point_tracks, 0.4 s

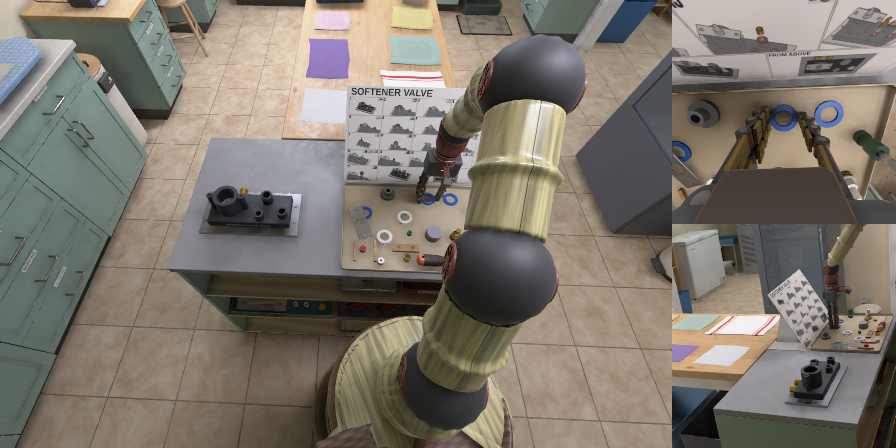R 298 -92 1029, 0 52 85, 100 4 -2, 46. Camera 862, 0 -51 -86
0: (438.4, 169.4, 0.926)
1: (417.8, 193.9, 1.029)
2: (438.4, 194.6, 1.028)

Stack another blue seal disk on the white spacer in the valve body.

0: (418.2, 157.6, 0.877)
1: (399.4, 184.6, 0.980)
2: (419.8, 185.3, 0.979)
